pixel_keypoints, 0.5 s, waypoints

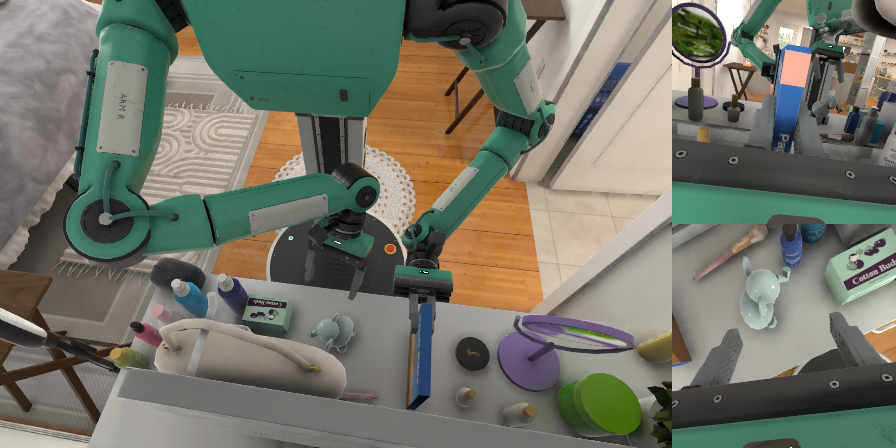R -10 118 747, -20 88 44, -90 -34 27, 86. L 158 188 684, -16 71 -69, -99 -10 13, 18. Camera 831, -5 -54 -84

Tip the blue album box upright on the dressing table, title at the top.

R507509500518602500471572499 L584575507578651505590653508
